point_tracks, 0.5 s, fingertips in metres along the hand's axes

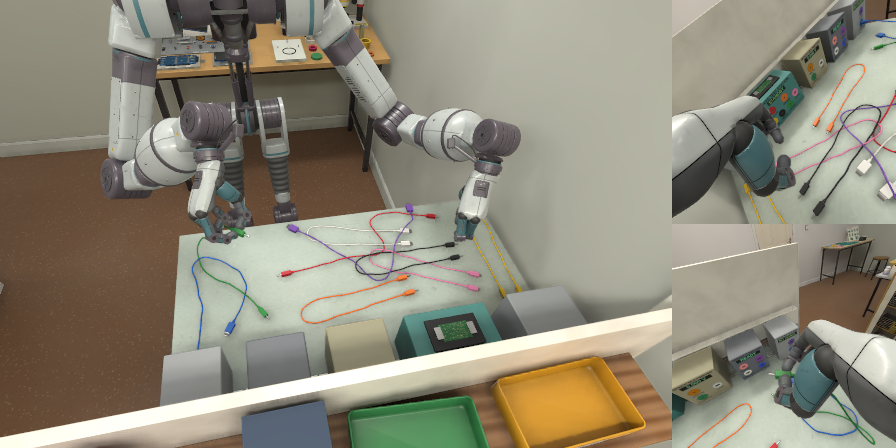R -219 23 867, 50 73 46, -55 68 -48, 0, tips 25 43 133, 27 70 136, 9 56 78. L 325 16 1033, -5 64 77, 23 -74 63, 12, tips 24 -35 133, 26 -81 135, 9 -54 93. Base. Camera 943, 4 -65 -76
0: (201.5, 191.9, 0.812)
1: (239.8, 230.2, 0.872)
2: (233.8, 236.4, 0.863)
3 thumb: (0.025, 0.043, 0.133)
4 index: (0.027, 0.070, 0.136)
5 middle: (0.009, 0.056, 0.078)
10: (472.0, 197.9, 0.941)
11: (457.5, 224.6, 1.043)
12: (457.1, 233.7, 1.023)
13 thumb: (0.024, -0.035, 0.133)
14 index: (0.026, -0.081, 0.135)
15 middle: (0.009, -0.054, 0.093)
base: (0.000, 0.000, 0.000)

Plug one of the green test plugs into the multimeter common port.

0: (180.5, 163.7, 0.749)
1: (225.1, 204.9, 0.813)
2: (218.7, 211.7, 0.804)
3 thumb: (0.027, 0.059, 0.125)
4 index: (0.031, 0.053, 0.126)
5 middle: (0.009, 0.056, 0.077)
10: (471.9, 198.1, 0.942)
11: (457.5, 224.7, 1.044)
12: (457.1, 233.8, 1.023)
14 index: (0.026, -0.082, 0.135)
